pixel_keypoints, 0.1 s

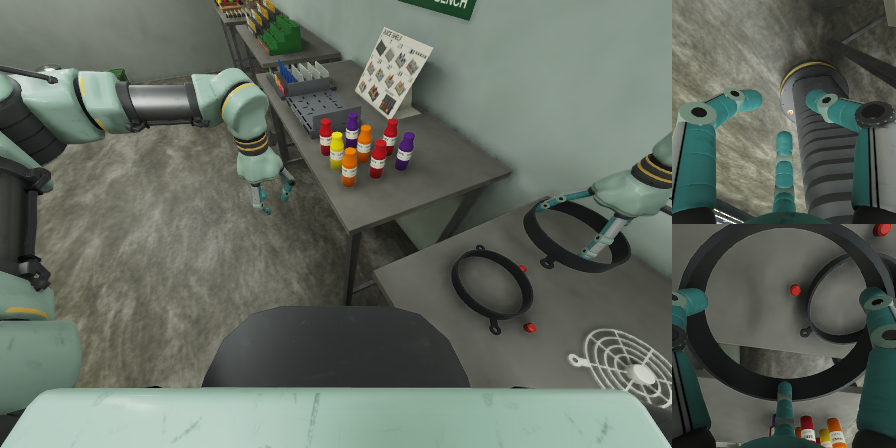R 540 13 500, 0 62 79, -100 5 -4, 142, tips 0 -79 142, 69 41 148, -69 41 148. L -163 -60 564, 0 62 79, 93 -29 22, 48, tips 0 32 146, 28 -16 146, -28 -16 147. Base. Head 0 52. Camera 583, 0 -62 -79

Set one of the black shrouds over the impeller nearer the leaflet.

R795448497772504498706510498t500446453i548531441m453531441 L422403498449458500419469497t500499500i500500500m500500500 B480498450
